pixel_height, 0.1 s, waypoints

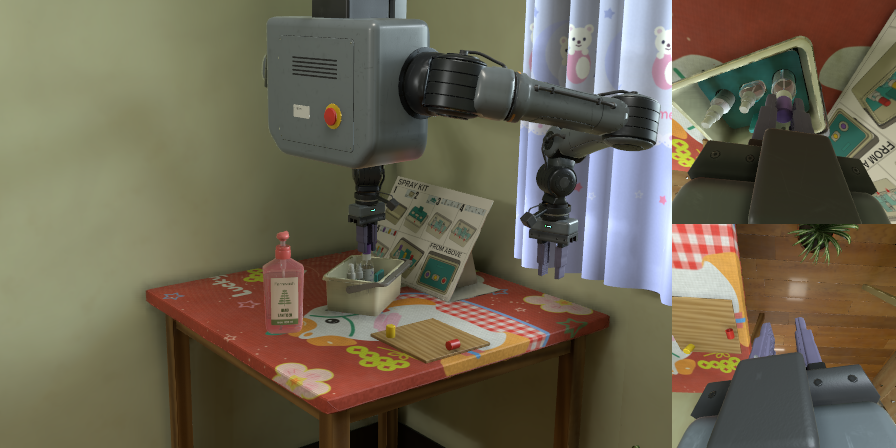R 479 602 1987, 0 100 0, 76 0 -65, 29. L 84 677 2461, 0 100 0, 77 0 64, 21. Base. Camera 815, 0 24 97, 100 0 0

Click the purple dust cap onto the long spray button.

R550270211501500500500 L365246137501501500479 B500500500
